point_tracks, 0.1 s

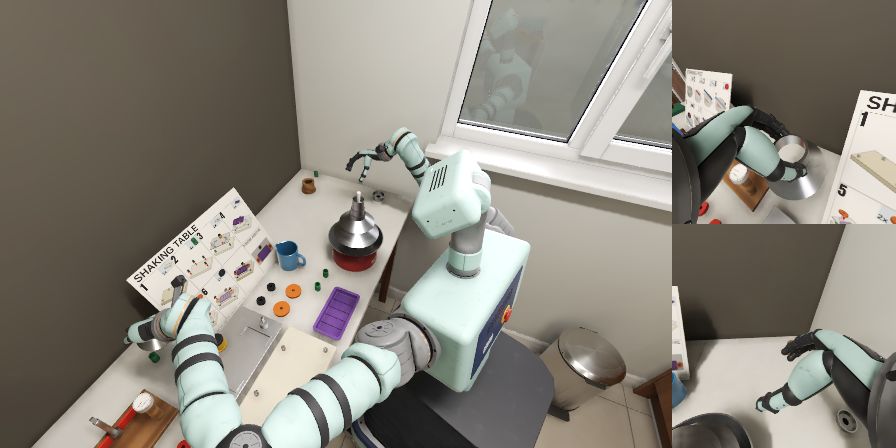R 66 -179 1104, -51 79 34, -51 -59 62, 66, tips 12 0 105, 18 79 105, 3 79 105. L -426 236 720, -33 23 92, 86 -32 39, 41, tips 13 -11 105, 17 -63 105, 4 -65 105. Base. Camera 898, 0 -73 -69
0: (372.5, 142.3, 1.063)
1: (360.7, 178.4, 1.077)
2: (347.3, 166.3, 1.131)
3: (0.012, 0.000, 0.105)
4: (0.018, 0.079, 0.105)
5: (0.003, 0.079, 0.105)
10: (136.5, 330.0, 0.610)
11: (163.8, 319.7, 0.732)
12: (134.8, 331.6, 0.708)
13: (0.013, -0.011, 0.105)
14: (0.017, -0.063, 0.105)
15: (0.004, -0.065, 0.105)
base: (0.000, 0.000, 0.000)

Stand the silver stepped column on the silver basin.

0: (372.5, 142.2, 1.063)
1: (360.7, 178.4, 1.077)
2: (347.3, 166.3, 1.130)
4: (0.017, 0.079, 0.105)
10: (149.8, 313.8, 0.601)
11: (176.6, 307.2, 0.721)
12: (154.8, 313.8, 0.707)
13: (0.014, -0.035, 0.100)
14: (0.017, -0.046, 0.101)
15: (0.004, -0.055, 0.103)
base: (0.000, 0.000, -0.001)
